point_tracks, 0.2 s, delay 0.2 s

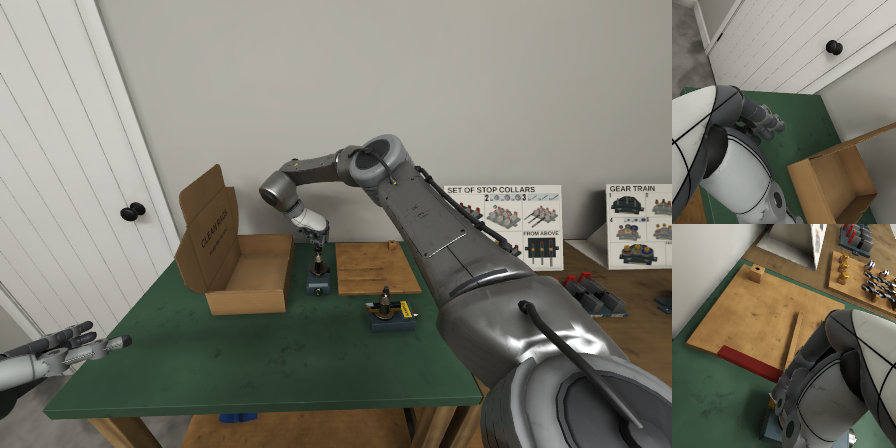R -71 60 828, -10 72 69, 99 14 0, 0, tips 23 48 87, 18 54 133, 6 47 81, -11 43 71. L -340 160 359, 46 -16 88, 86 -16 -48, 104, tips 9 10 133, 25 -112 135, 6 -113 135, -11 -113 131. Base. Camera 572, 0 -87 -49
0: (315.3, 214.1, 0.746)
1: (310.6, 240.7, 0.828)
2: (316.6, 241.5, 0.828)
3: (0.023, 0.048, 0.087)
4: (0.018, 0.054, 0.133)
5: (0.006, 0.047, 0.081)
6: (-0.011, 0.043, 0.071)
10: (-54.3, 399.3, 0.254)
11: (117.1, 337.2, 0.330)
12: (81.5, 332.4, 0.389)
13: (0.009, 0.010, 0.133)
14: (0.025, -0.112, 0.135)
15: (0.006, -0.113, 0.135)
16: (-0.011, -0.113, 0.131)
base: (0.000, 0.000, 0.000)

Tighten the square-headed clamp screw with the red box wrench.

0: (328.8, 215.6, 0.737)
1: (323.1, 242.4, 0.820)
2: (329.1, 243.2, 0.820)
3: (0.022, 0.048, 0.087)
5: (0.006, 0.047, 0.080)
6: (-0.011, 0.043, 0.072)
10: (-54.0, 399.1, 0.254)
11: (117.3, 337.0, 0.330)
12: (81.6, 332.3, 0.389)
